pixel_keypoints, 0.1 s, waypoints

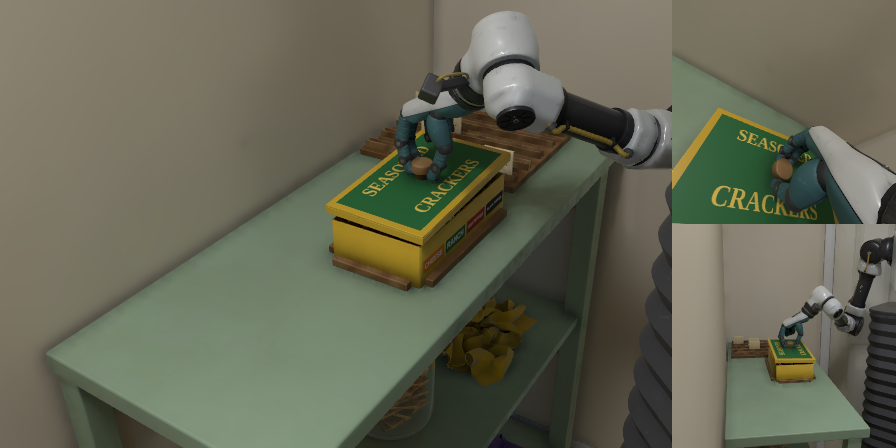R 122 -76 1081, 1 84 54, -63 -41 66, 18, tips 16 30 123, 24 65 125, 6 62 124, -10 43 56, -22 42 51. Base. Camera 589, -5 -86 -50

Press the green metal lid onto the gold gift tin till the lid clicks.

R592305499594430504582421495t502522492i498486496m499492496r500499500l501498502 B501500501
